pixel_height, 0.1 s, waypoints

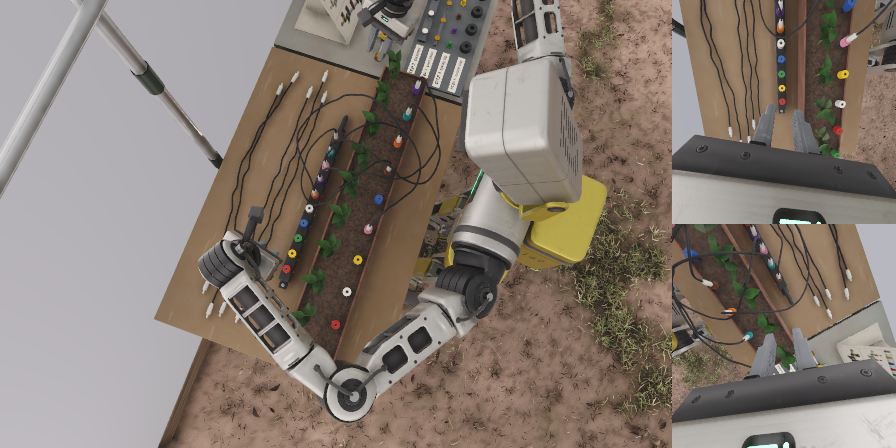R 94 807 580, -19 97 -14, -79 -7 61, 24. L -148 827 110, 17 96 23, 84 -2 -55, 24. Base. Camera 1135, 0 98 20, 100 0 0

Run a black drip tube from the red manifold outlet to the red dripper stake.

R375049328500500502500 L267249309500500500500 B506500524
